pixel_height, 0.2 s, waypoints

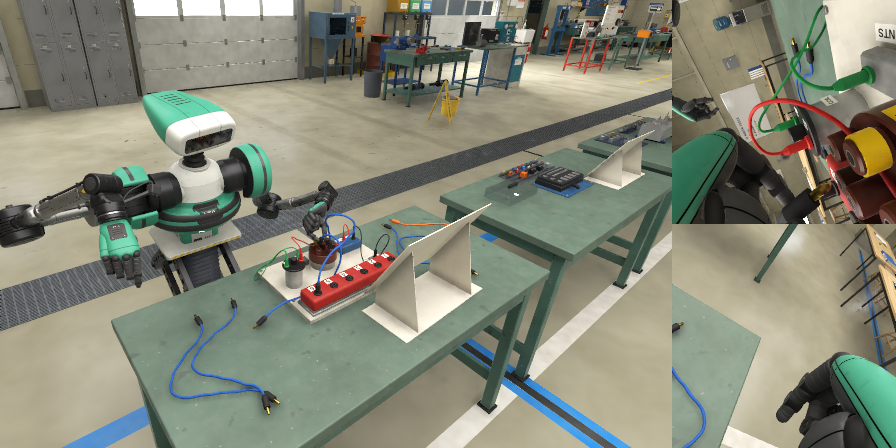R -440 597 798, 1 100 0, 52 -1 -85, 16, tips 15 25 124, 16 68 125, 6 44 74, -10 40 66, -21 39 60. L -27 761 1279, 39 38 -84, 91 0 42, 4, tips 16 -33 124, 16 -59 125, 6 -45 63, -10 -43 56, -22 -42 50. Base. Camera 917, 2 48 88, 100 -4 0

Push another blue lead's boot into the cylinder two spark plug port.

R135276320500500500499t500500500i500500500m500500500r500500500l500500500 L319237156500500500496t500491497i501508498m500500500r500500500l500500500 B500500500
